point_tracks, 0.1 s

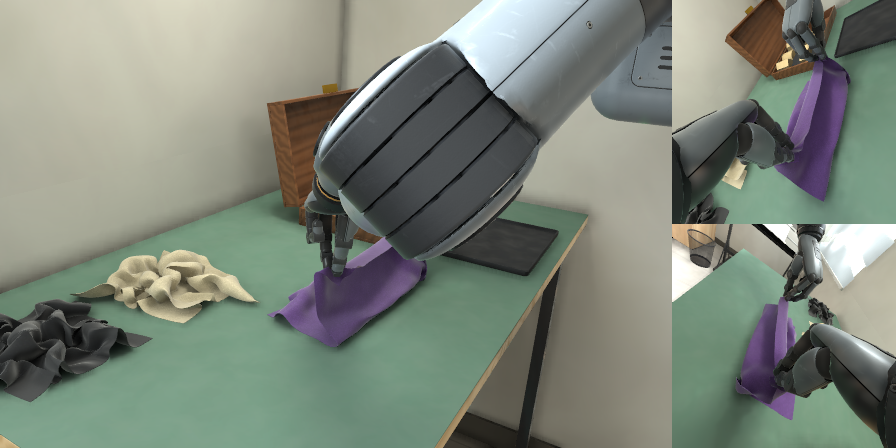R 123 -8 1015, -4 95 32, -74 19 -65, 0, tips 16 39 123, 23 47 124, 6 48 123, -14 43 56. L 1 54 828, -4 92 39, 22 39 -89, 0, tips 16 -38 125, 24 -51 125, 6 -50 126, -14 -43 56. Base. Camera 1224, 4 -94 -34
0: (410.3, 151.2, 0.976)
1: (408.6, 217.5, 1.021)
2: (401.1, 219.6, 1.008)
3: (0.016, 0.039, 0.123)
4: (0.023, 0.047, 0.124)
5: (0.006, 0.048, 0.123)
6: (-0.014, 0.043, 0.056)
10: (339.3, 181.3, 0.781)
11: (337.1, 263.9, 0.819)
12: (334.0, 257.6, 0.837)
13: (0.016, -0.038, 0.125)
14: (0.024, -0.051, 0.125)
15: (0.006, -0.050, 0.126)
16: (-0.014, -0.043, 0.056)
base: (0.000, 0.000, 0.000)

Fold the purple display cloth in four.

0: (398.2, 156.7, 0.991)
1: (396.8, 221.7, 1.037)
2: (389.1, 223.9, 1.024)
3: (0.020, 0.065, 0.111)
4: (0.022, 0.033, 0.117)
5: (0.006, 0.036, 0.116)
6: (-0.013, 0.043, 0.056)
10: (324.6, 188.1, 0.797)
11: (323.0, 268.9, 0.835)
12: (320.2, 262.5, 0.853)
13: (0.021, -0.072, 0.109)
14: (0.022, -0.034, 0.118)
15: (0.006, -0.034, 0.116)
16: (-0.013, -0.042, 0.057)
